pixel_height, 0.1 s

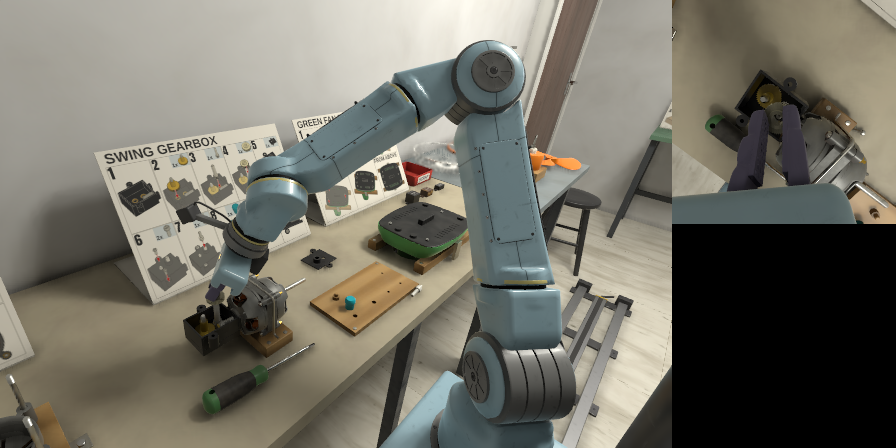R -164 385 491, -50 86 -4, -9 0 100, 14. Base. Camera 509, 3 47 88, 100 -7 0

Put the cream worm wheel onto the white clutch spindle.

R215287119500500500486 B500500500
